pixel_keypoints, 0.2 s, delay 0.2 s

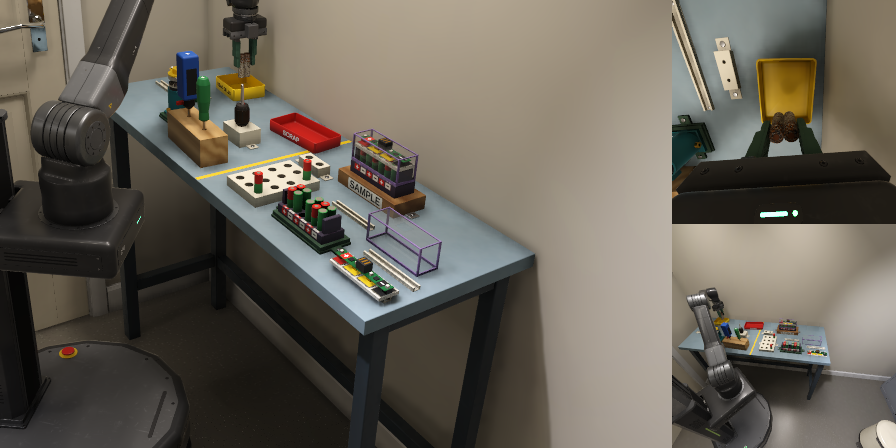R -251 -445 2242, -7 87 49, 80 -24 54, 36. Base. Camera 849, 7 -86 -50

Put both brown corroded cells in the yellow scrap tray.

R410199504401265505417261502 B500500500
